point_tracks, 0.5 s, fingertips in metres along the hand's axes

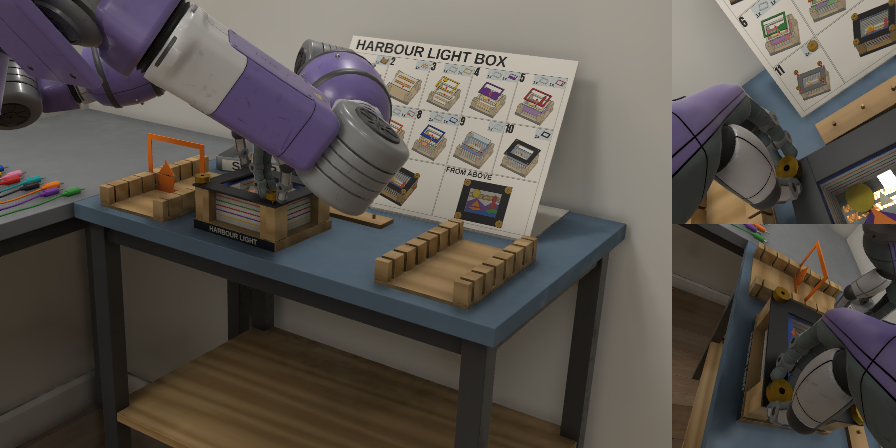R -89 -47 1353, -1 94 33, -57 -28 77, 17, tips 14 31 124, 24 64 125, 6 62 125, -10 41 59. L -139 -111 1524, -2 94 33, -56 27 -79, 17, tips 14 -31 124, 24 -63 125, 6 -62 125, -10 -40 59. Base. Camera 503, 2 -94 -34
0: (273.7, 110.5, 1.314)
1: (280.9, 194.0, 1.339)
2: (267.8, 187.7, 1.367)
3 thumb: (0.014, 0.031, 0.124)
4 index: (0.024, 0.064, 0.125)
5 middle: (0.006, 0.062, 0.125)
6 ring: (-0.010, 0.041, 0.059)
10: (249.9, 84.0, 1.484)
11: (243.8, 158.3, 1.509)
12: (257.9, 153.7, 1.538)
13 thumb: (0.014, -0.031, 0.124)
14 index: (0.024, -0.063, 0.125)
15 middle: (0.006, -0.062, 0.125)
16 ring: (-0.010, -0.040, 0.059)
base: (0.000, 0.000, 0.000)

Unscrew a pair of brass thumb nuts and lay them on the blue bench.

0: (273.4, 110.5, 1.313)
1: (282.0, 193.9, 1.339)
2: (265.7, 187.4, 1.368)
3 thumb: (0.014, 0.029, 0.124)
4 index: (0.024, 0.066, 0.125)
5 middle: (0.006, 0.064, 0.125)
10: (250.3, 83.6, 1.484)
11: (244.8, 158.1, 1.508)
12: (257.3, 152.9, 1.540)
13 thumb: (0.014, -0.030, 0.124)
14 index: (0.024, -0.065, 0.125)
15 middle: (0.006, -0.064, 0.125)
